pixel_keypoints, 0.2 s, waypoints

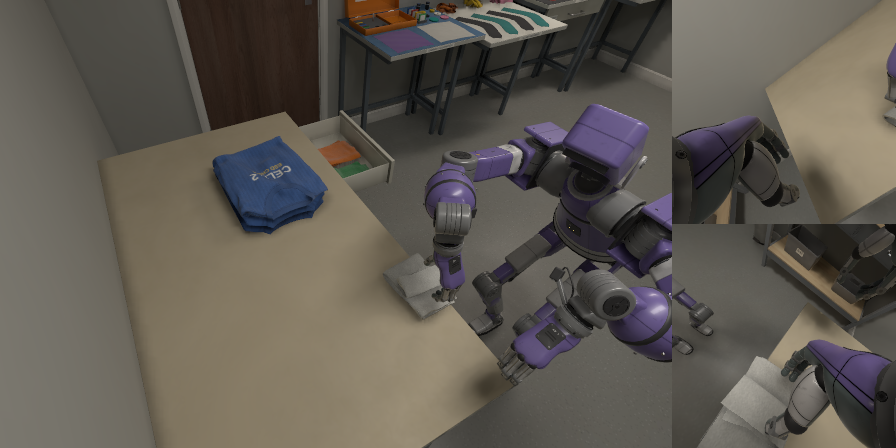R 254 134 978, -25 30 92, 44 88 -16, 64, tips 15 8 125, 21 86 125, 4 86 125, -13 87 122. L 370 283 792, -2 69 72, 88 -33 34, 41, tips 15 -19 124, 21 -74 125, 4 -75 125, -13 -75 122. Base. Camera 1697, 2 -69 -73

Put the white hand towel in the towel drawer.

R621552498588550501608598490t500494500i500505500m500506500r500505499 L701662500689693501666715499t500500500i500500500m500500500r500500500
